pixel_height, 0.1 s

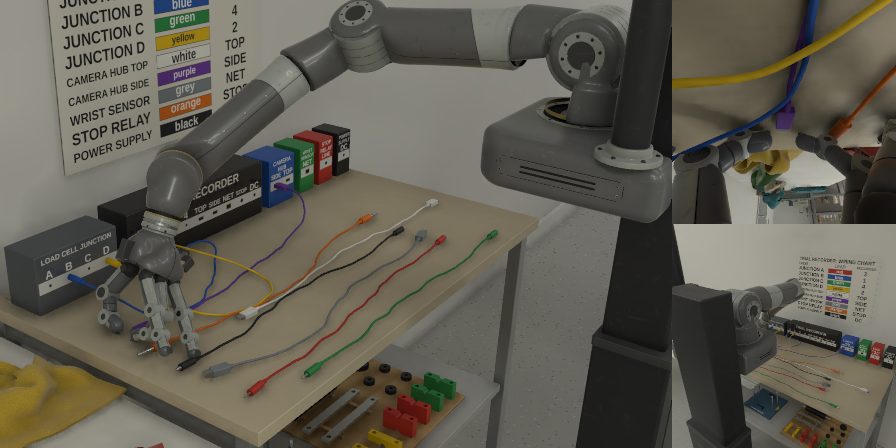R -323 753 1262, -27 86 -43, 79 -6 -61, 28, tips 0 -26 158, 30 125 156, 0 24 160, -30 123 159. Base. Camera 761, 1 40 92, 100 -3 0

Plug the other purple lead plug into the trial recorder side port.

R133330008500500500499t500501500i500498501r500502498 B500500500
